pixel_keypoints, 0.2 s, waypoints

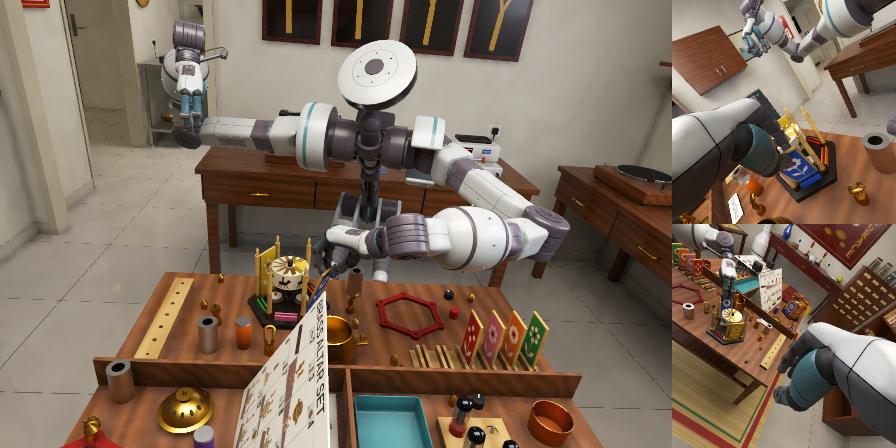R -407 -289 1231, -8 89 44, 13 45 -88, 24, tips 21 35 153, 30 80 155, 6 81 154. L -12 110 1039, -37 72 59, 75 60 -28, 1, tips 22 -49 153, 31 -71 155, 5 -70 153. Base. Camera 1475, 8 -89 -44

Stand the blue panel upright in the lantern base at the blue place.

R357285500t501499500i500500500m500500500 L513515502496569503492564501t499488496i500505498m501506498
